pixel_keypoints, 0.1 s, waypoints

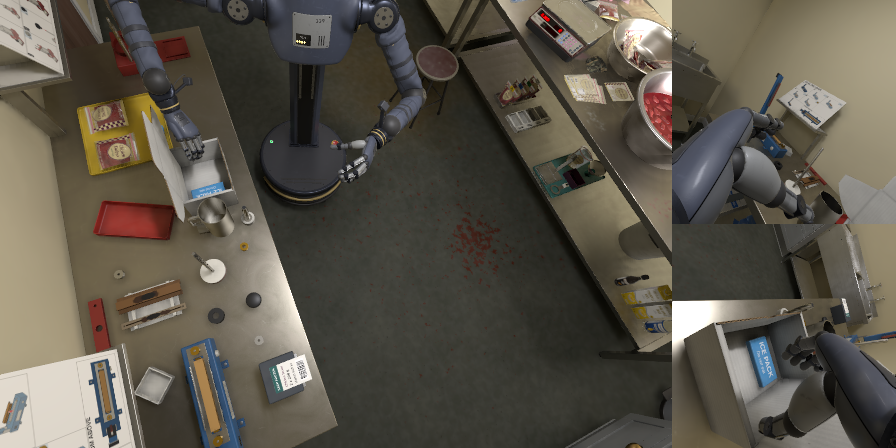R -502 -263 1149, -34 52 78, 80 60 -5, 78, tips 15 0 124, 21 93 125, 4 94 125, -13 94 122, -28 95 107. L 6 -195 1023, -97 24 -3, -21 -80 57, 96, tips 15 12 123, 21 -106 124, 4 -106 125, -13 -107 122, -28 -104 102. Base. Camera 2062, 11 -33 -94

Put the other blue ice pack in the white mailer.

R346321516333355510362375517t500500500i500500500m500501500r500500500l500500500 L539389500
